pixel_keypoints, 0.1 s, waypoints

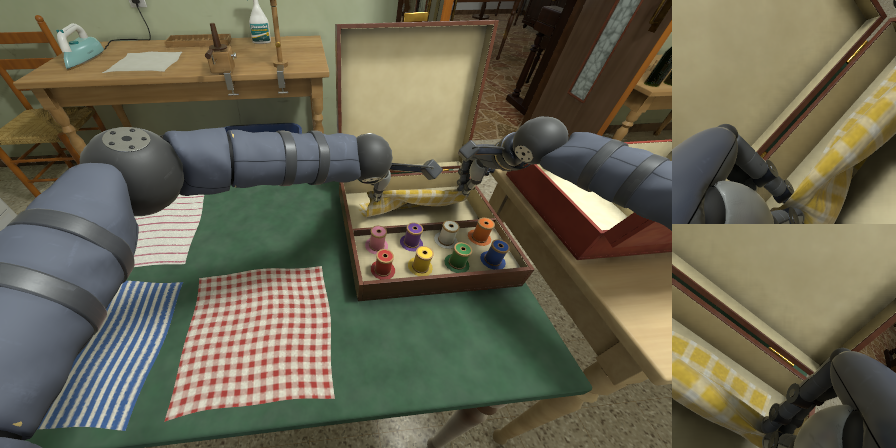R 295 -85 702, -1 64 77, -10 -76 64, 0, tips 16 38 125, 24 49 125, 8 48 126, -10 43 56, -22 42 51. L 94 -68 696, 3 59 80, -21 79 -58, 0, tips 16 -39 125, 19 -51 126, 6 -45 63, -10 -43 56, -22 -42 51. Base. Head 2 45. Camera 1320, 0 -71 -71

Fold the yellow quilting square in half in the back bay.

R648388500630457501627448501t501524490i496489495m497488493r500500500l501499501 L546402499541468498542458498t501481492i501519491m500500501r500500500l501501501 B500500500 E497503
